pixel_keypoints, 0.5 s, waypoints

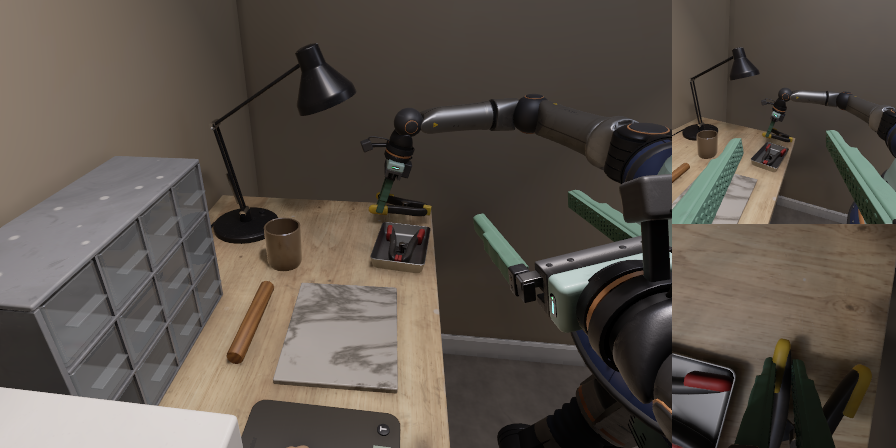R 115 -46 1153, -24 83 50, 9 -49 87, 14. L 185 -8 422, -5 -43 90, 97 -25 -7, 80. Camera 579, -2 -87 -49

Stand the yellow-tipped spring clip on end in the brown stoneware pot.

R565377391528435375526431367 L769590500746465500641505500
